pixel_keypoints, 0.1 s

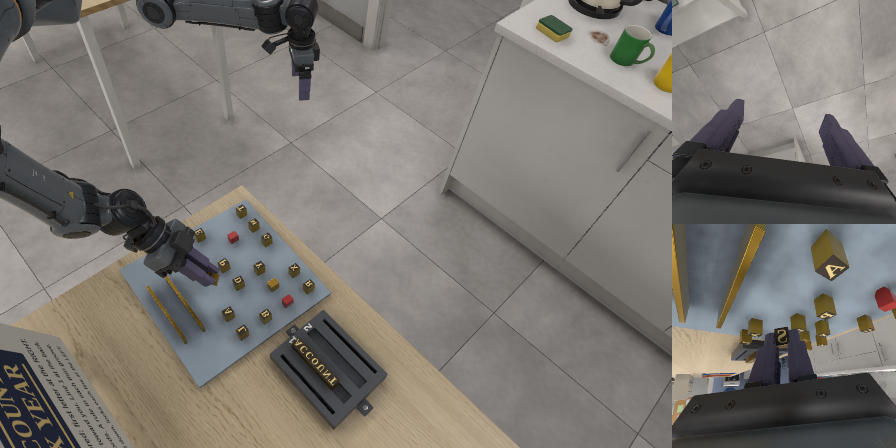R -254 101 974, 60 58 55, 14 -75 65, 15. L -97 -384 1339, -7 59 80, -23 -79 56, 94. Base. Camera 932, 7 -59 -80

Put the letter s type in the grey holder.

R334521487374583499378566496 L465231500 B500500500
